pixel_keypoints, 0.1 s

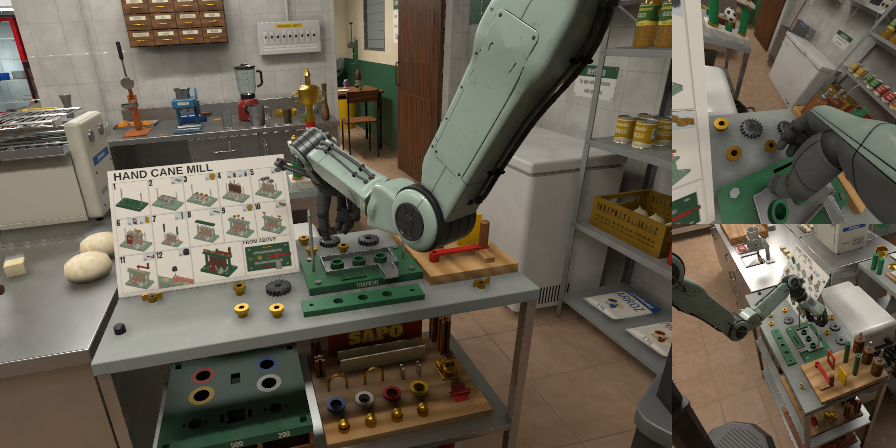R -4 14 1114, -6 91 41, 61 -30 74, 43, tips 20 25 149, 31 87 150, 8 87 150, -13 48 80. Camera 515, -5 -92 -39

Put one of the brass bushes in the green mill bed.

R493435524484507524495495522t500500500i500501500m500500500r500500499
